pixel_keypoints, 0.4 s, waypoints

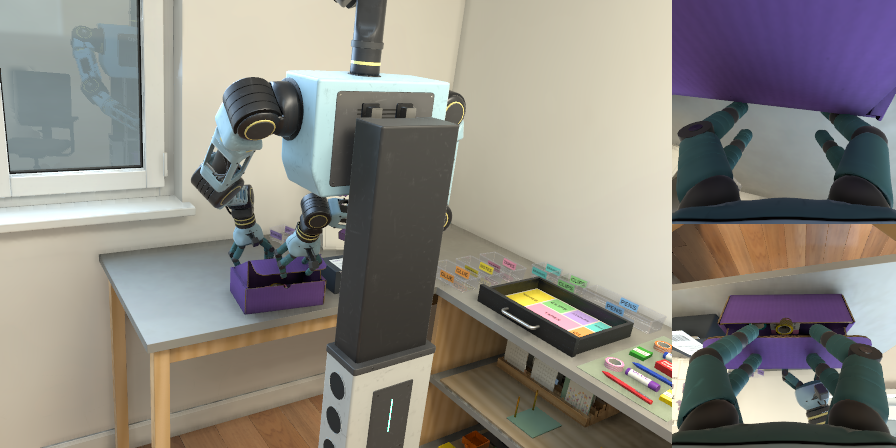R -109 113 1544, -28 65 70, -91 6 -41, 52, tips 19 -34 131, 19 35 131, -19 34 131, -19 -34 131. L -243 118 1733, 11 88 47, -91 28 -31, 74, tips 18 45 131, 19 -45 131, -19 -45 131, -19 45 131. Base. Camera 1542, 9 -94 -32

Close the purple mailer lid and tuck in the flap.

R470530498469565503446568505t500500500i500500500m500500500r500500500 L410505500403565501432551499t501500500i500500500m500500500r500500500 B500500500
